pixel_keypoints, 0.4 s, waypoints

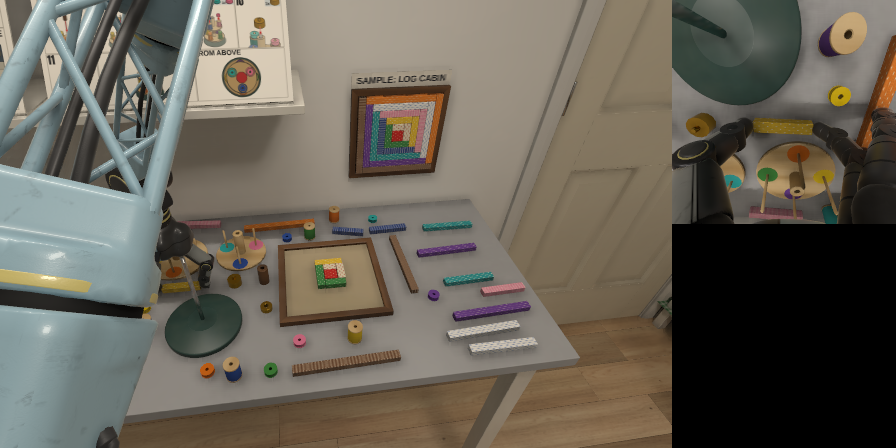R -353 131 870, 0 77 63, -99 8 -10, 80, tips 0 -54 176, 30 116 164, 0 50 178, -30 114 165. Camera 679, 1 -78 -63

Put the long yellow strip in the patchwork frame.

R335495440369561439329560450t500502501i500498502m500497500r500500500
